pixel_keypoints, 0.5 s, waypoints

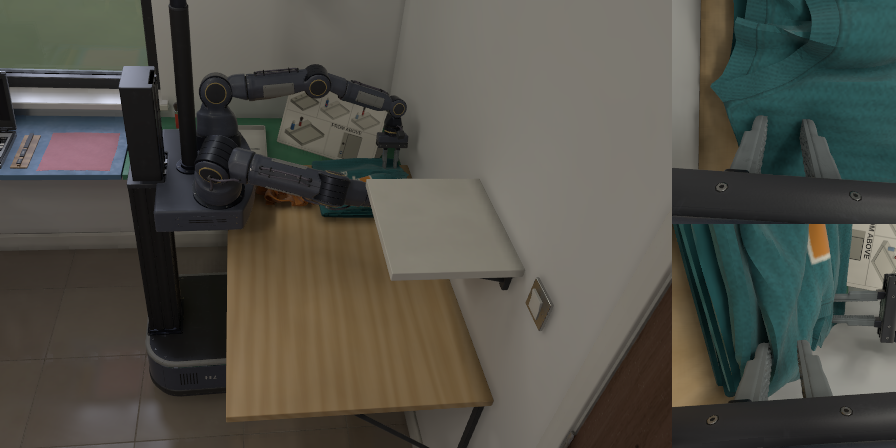R 214 -96 2140, -15 -14 98, 1 -99 -14, 23. L 202 -223 2321, -5 90 43, -99 1 -15, 30. Base. Camera 2172, 9 -76 -64

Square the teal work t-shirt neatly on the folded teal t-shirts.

R571456485563470485560445487 L555365500 B500500500
